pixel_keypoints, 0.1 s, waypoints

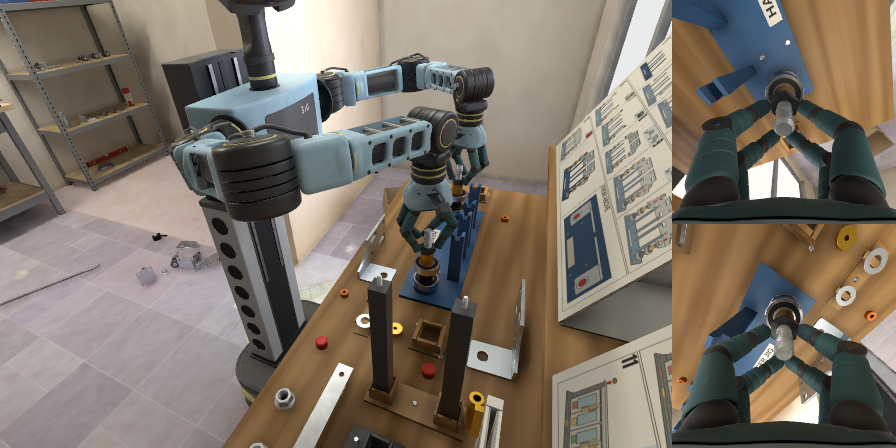R 175 29 696, 10 83 55, -99 14 -5, 26, tips 18 -21 131, 19 21 131, -19 8 127, -19 -7 127. L 327 -127 904, 10 83 55, -59 -40 70, 26, tips 19 21 131, 19 -21 132, -19 -12 129, -19 10 129. Base. Camera 543, -10 -83 -55

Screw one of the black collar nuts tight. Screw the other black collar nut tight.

R585441496591514511574531479t500497500i500502500m500503500r500496500 L626356507610423500633425513t500505500i500496499m500490501r500510501 B500500500
